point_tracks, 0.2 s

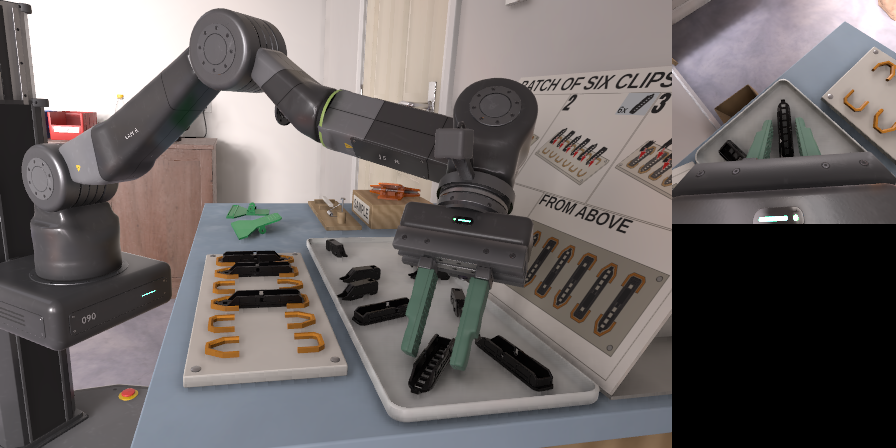R 83 102 394, -32 88 -34, -88 -15 45, 30. Camera 214, 4 -97 -24
0: (468.0, 218.5, 0.435)
1: (465.2, 354.1, 0.383)
2: (406.3, 338.0, 0.405)

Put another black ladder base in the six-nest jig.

0: (468.1, 218.2, 0.435)
1: (446.9, 348.6, 0.390)
2: (423.4, 342.2, 0.399)
